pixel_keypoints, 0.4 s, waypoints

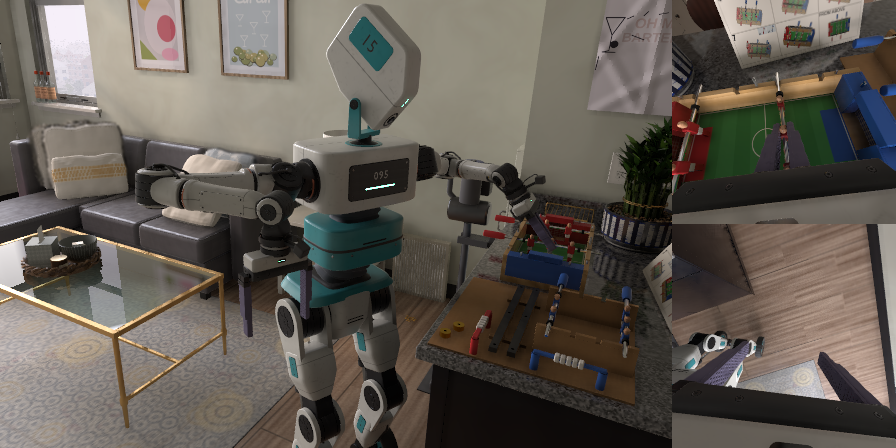R -128 211 1117, -2 94 34, -82 17 -54, 128. L 663 65 1577, 55 83 -1, -47 29 -83, 12. Base. Camera 655, 2 -94 -34

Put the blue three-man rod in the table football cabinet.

R440568500 L691481500712534495714526504 B500500500
